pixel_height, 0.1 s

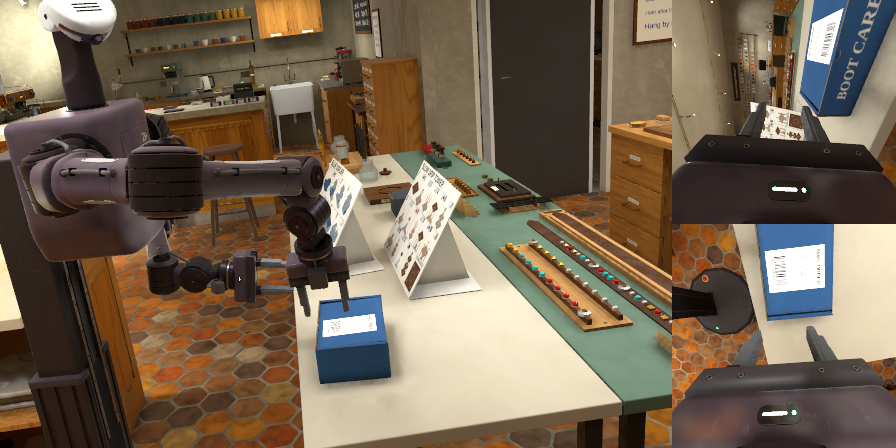R -76 508 1091, 4 97 25, 100 -4 -1, 64. L -166 525 1301, 99 14 -1, -14 99 1, 50. Base. Camera 687, -3 30 95, 99 11 0

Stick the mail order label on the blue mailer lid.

R324305181499500501500 L288276163500500500500 B500500500
